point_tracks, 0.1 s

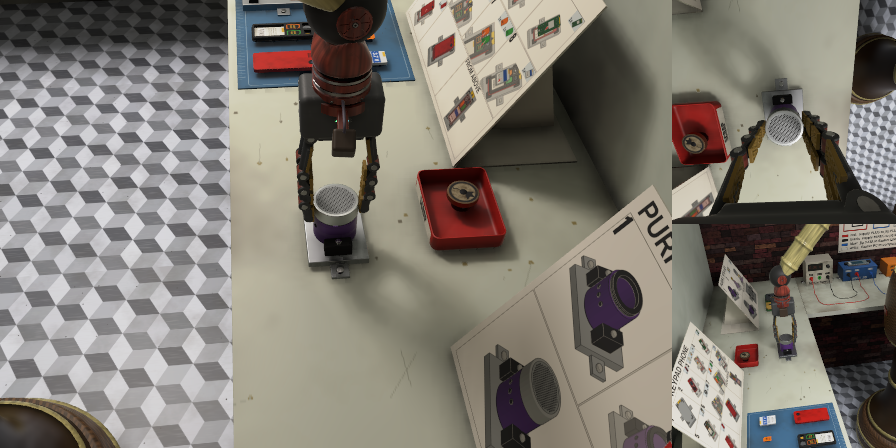R 0 -33 868, -3 66 75, -100 4 -7, 58. Camera 703, 2 -66 -75
0: (338.6, 125.1, 0.777)
1: (365.6, 196.2, 0.870)
2: (304.9, 198.2, 0.865)

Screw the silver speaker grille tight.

0: (339.1, 124.8, 0.777)
1: (350.4, 196.5, 0.869)
2: (320.8, 197.5, 0.866)
